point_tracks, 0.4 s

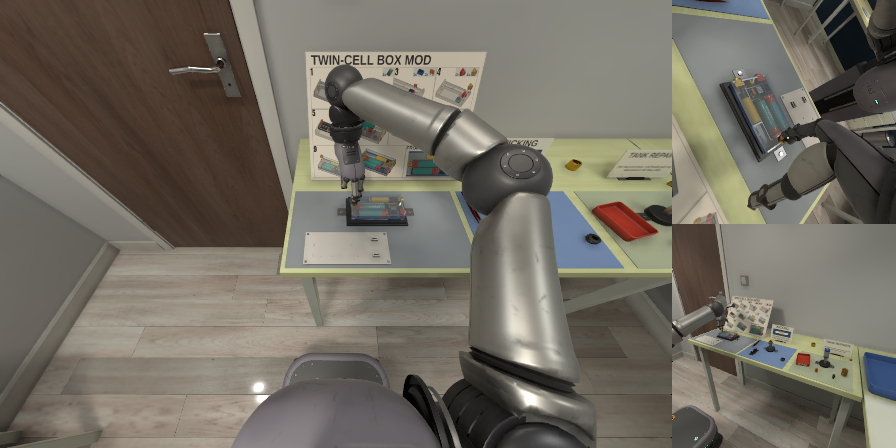R 35 -103 543, -9 27 96, 24 94 -25, 79, tips 13 -7 104, 20 85 106, 5 85 105, -8 34 55. Base. Camera 456, 0 -58 -82
0: (358.9, 151.7, 0.428)
1: (344.3, 162.5, 0.555)
2: (355.0, 199.1, 0.531)
3: (0.013, -0.007, 0.104)
4: (0.020, 0.085, 0.106)
5: (0.005, 0.085, 0.105)
6: (-0.008, 0.034, 0.055)
base: (0.000, 0.000, 0.000)

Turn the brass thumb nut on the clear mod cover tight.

0: (359.4, 151.8, 0.429)
1: (342.3, 163.1, 0.555)
2: (355.5, 199.1, 0.532)
4: (0.020, 0.086, 0.106)
